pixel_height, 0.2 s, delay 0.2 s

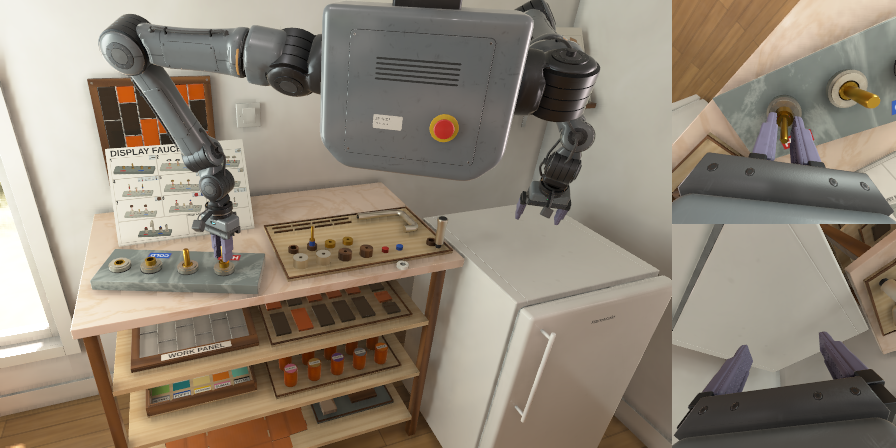R 594 578 1145, 11 88 46, -97 0 23, 94. L -279 681 1050, 0 100 0, -84 0 54, 22. Base. Camera 766, 2 48 88, 100 -4 0

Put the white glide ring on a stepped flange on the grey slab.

L222246107500500500499 B500500500
